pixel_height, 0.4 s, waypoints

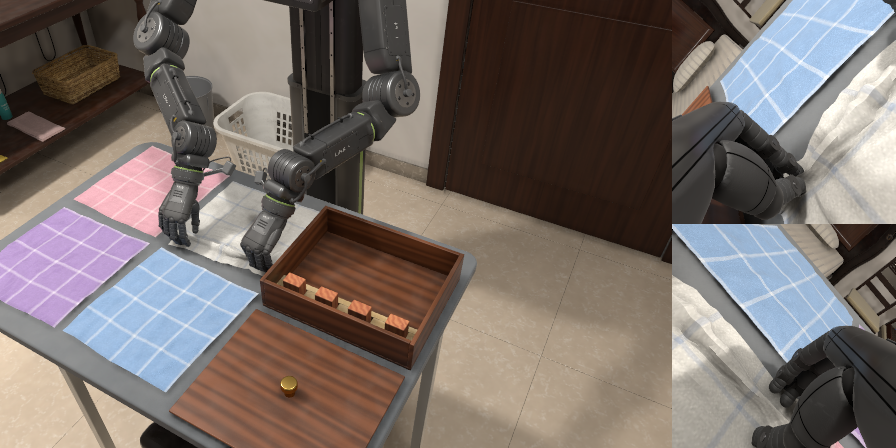R -308 835 907, -1 100 -2, -33 -3 -94, 26, tips 12 12 104, 18 53 106, 3 49 106, -11 46 102, -24 51 92. L -155 835 830, -1 100 -1, 60 2 80, 0, tips 15 -32 103, 18 -42 106, 3 -36 104, -11 -38 102, -23 -40 92. Base. Camera 848, 0 66 75, 100 0 0

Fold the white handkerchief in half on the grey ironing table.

R188237010501500500495t500500500i500499499m500491500r500493500l500490500 L258263011t503468482i496523487m501508495r500500500l501500500 B500500500
